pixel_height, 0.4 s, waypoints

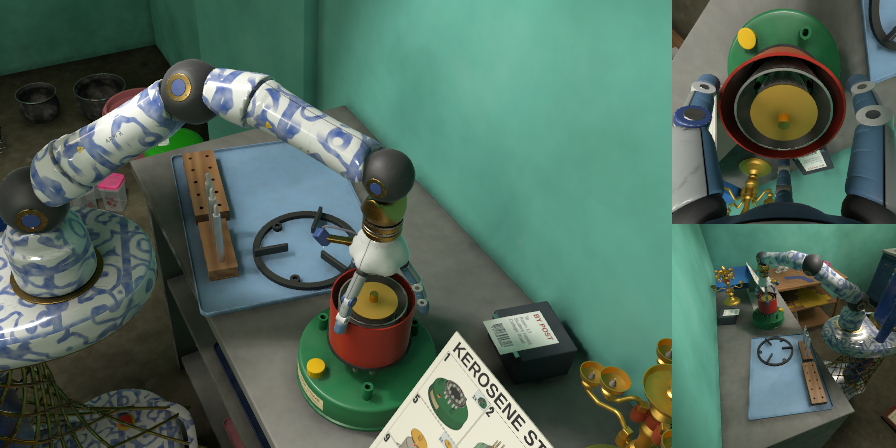R 94 847 752, 0 100 0, 66 0 75, 142, tips 0 -83 147, 71 40 147, -71 40 147. Base. Camera 1052, 3 68 74, 100 -4 0

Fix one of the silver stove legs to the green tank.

R374289223t500501501i500500500m500500500 B500500500
